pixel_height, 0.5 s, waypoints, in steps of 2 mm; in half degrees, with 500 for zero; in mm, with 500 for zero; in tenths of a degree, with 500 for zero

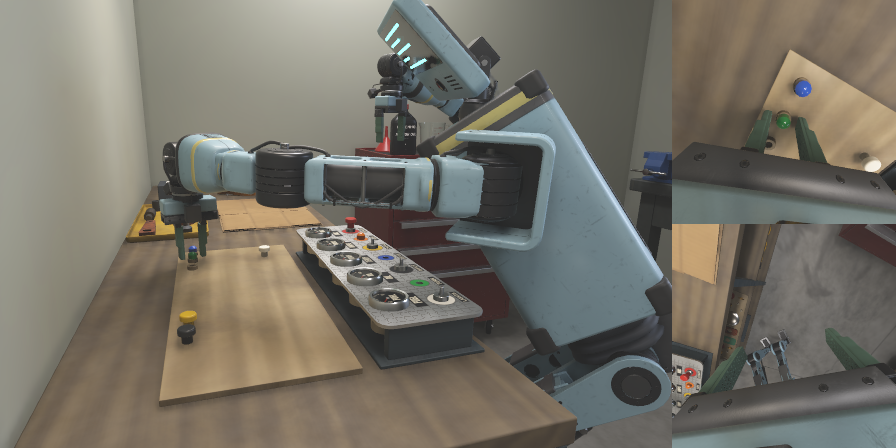R 166 75 1424, 0 100 0, 62 0 78, 110. L -319 301 978, 0 100 1, 86 0 51, 34. Base. Camera 1152, 0 24 97, 100 0 0

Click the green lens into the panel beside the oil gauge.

L191245432500500500466 B500500500
